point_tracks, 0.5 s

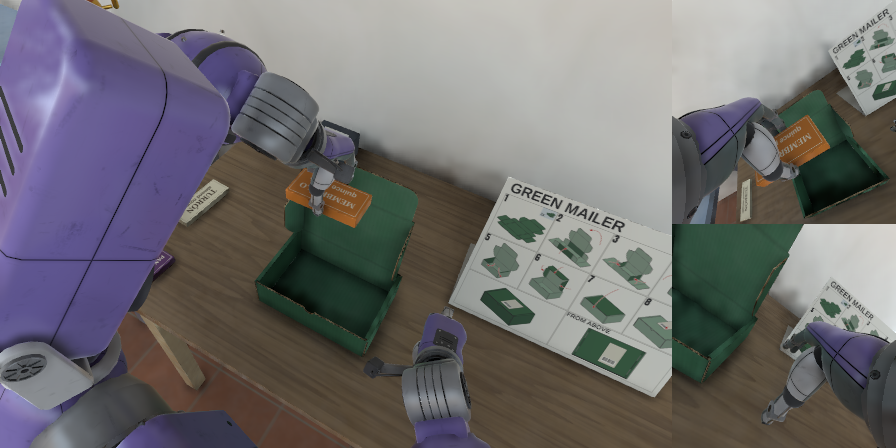R 157 217 706, 2 51 86, 45 -77 45, 96, tips 15 -12 123, 24 104 125, 6 106 125, -10 40 66. L -10 -46 615, -6 63 77, -48 66 -58, 52, tips 14 -14 124, 23 -81 125, 5 -81 125, -10 -43 56. Base. Camera 788, 6 -63 -77
0: (439.3, 328.2, 0.602)
1: (413.1, 379.2, 0.680)
2: (436.4, 318.5, 0.732)
3: (0.015, -0.012, 0.123)
4: (0.024, 0.104, 0.125)
5: (0.006, 0.106, 0.125)
6: (-0.010, 0.040, 0.066)
10: (333.2, 128.8, 0.523)
11: (316.6, 207.9, 0.595)
12: (339.6, 178.8, 0.636)
13: (0.014, -0.014, 0.124)
14: (0.023, -0.081, 0.125)
15: (0.005, -0.081, 0.125)
16: (-0.010, -0.043, 0.056)
base: (0.000, 0.000, 0.000)

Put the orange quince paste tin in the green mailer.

0: (439.2, 328.0, 0.602)
1: (412.9, 379.0, 0.680)
2: (436.3, 318.3, 0.732)
3: (0.015, -0.012, 0.122)
4: (0.024, 0.106, 0.124)
5: (0.007, 0.107, 0.126)
6: (-0.010, 0.040, 0.067)
10: (330.0, 205.5, 0.628)
11: (318.2, 261.7, 0.704)
12: (334.1, 239.3, 0.737)
13: (0.017, -0.053, 0.112)
14: (0.022, -0.061, 0.122)
15: (0.005, -0.060, 0.119)
